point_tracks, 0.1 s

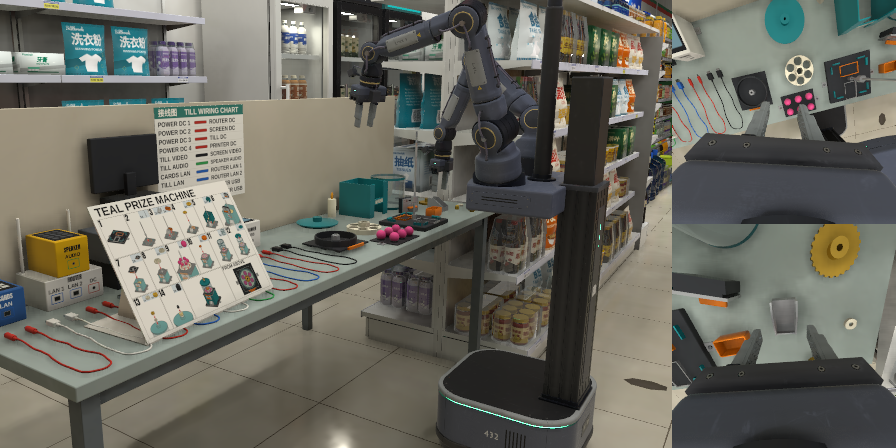R 420 -148 2595, -6 96 26, 64 -17 75, 64. L 90 -325 2058, -13 92 38, 81 -13 57, 41. Base. Camera 518, 1 -98 -22
0: (441.2, 157.5, 2.563)
1: (432.8, 188.1, 2.563)
2: (443.5, 185.4, 2.627)
10: (368.3, 84.9, 2.012)
11: (370.2, 121.7, 2.075)
12: (355.4, 122.4, 2.041)
base: (0.000, 0.000, 0.000)

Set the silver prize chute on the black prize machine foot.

0: (441.2, 163.3, 2.570)
1: (432.5, 193.8, 2.571)
2: (443.3, 191.0, 2.634)
10: (368.3, 84.9, 2.012)
11: (370.2, 121.7, 2.075)
12: (355.5, 122.4, 2.041)
